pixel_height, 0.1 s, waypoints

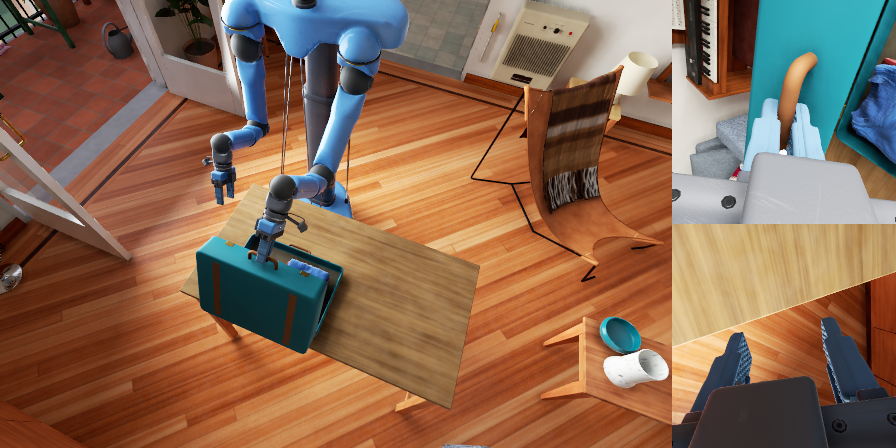R -396 1150 822, -5 87 -48, -34 -47 -81, 60. L -180 951 463, -28 70 -66, 27 72 64, 12. Base. Camera 1310, 4 85 53, 100 -4 0

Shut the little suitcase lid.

R225197160500500500500 L265252355500500499497 B500501500
